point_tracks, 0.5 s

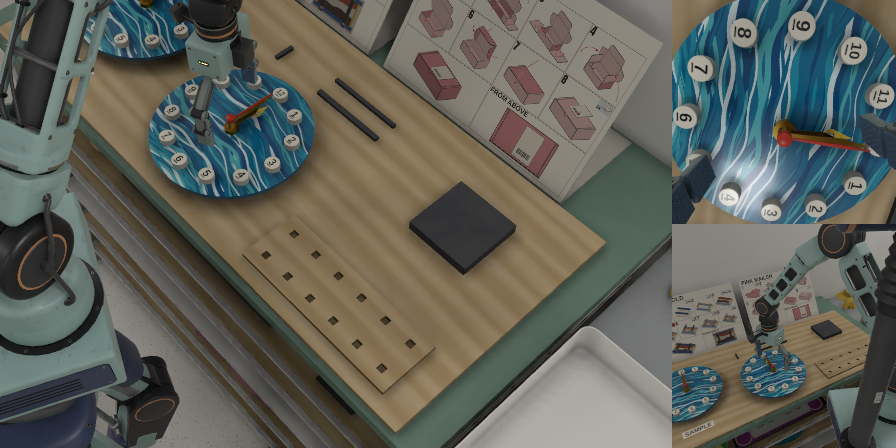R -176 -186 1460, 0 57 82, 41 -75 52, 138. Base. Camera 1192, 0 -56 -83
0: (220.3, 57.0, 1.361)
1: (204.9, 143.6, 1.419)
2: (250.0, 77.9, 1.501)
base: (0.000, 0.000, 0.000)

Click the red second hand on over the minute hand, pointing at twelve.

0: (213.9, 28.8, 1.306)
1: (198.1, 120.1, 1.364)
2: (245.2, 53.2, 1.446)
